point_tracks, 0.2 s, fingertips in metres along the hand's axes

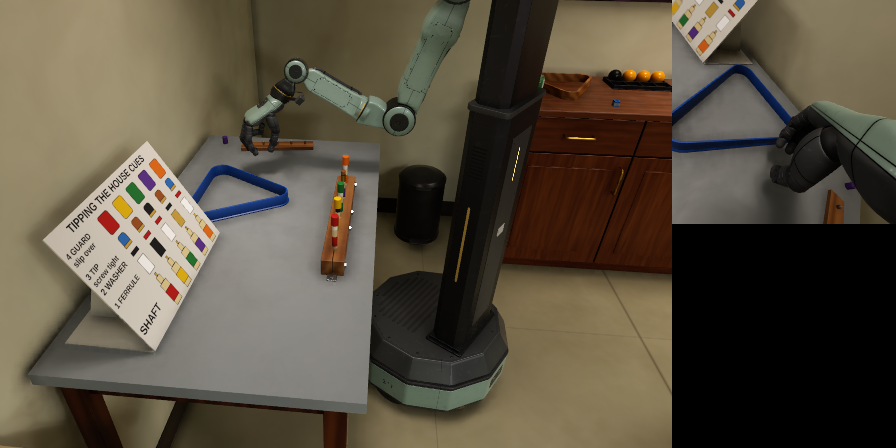R -233 -240 1561, 0 83 55, -96 15 -22, 30, tips 19 32 148, 31 80 150, 8 81 149, -14 48 80. Base. Camera 767, 1 -83 -55
0: (258.3, 110.8, 1.495)
1: (269.4, 146.3, 1.566)
2: (253.6, 148.1, 1.555)
3 thumb: (0.019, 0.032, 0.148)
4 index: (0.031, 0.080, 0.150)
5 middle: (0.008, 0.081, 0.149)
6 ring: (-0.014, 0.048, 0.080)
base: (0.000, 0.000, 0.000)

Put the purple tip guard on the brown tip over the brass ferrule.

0: (253.1, 106.8, 1.534)
1: (264.0, 142.0, 1.604)
2: (248.5, 142.8, 1.597)
3 thumb: (0.020, 0.032, 0.148)
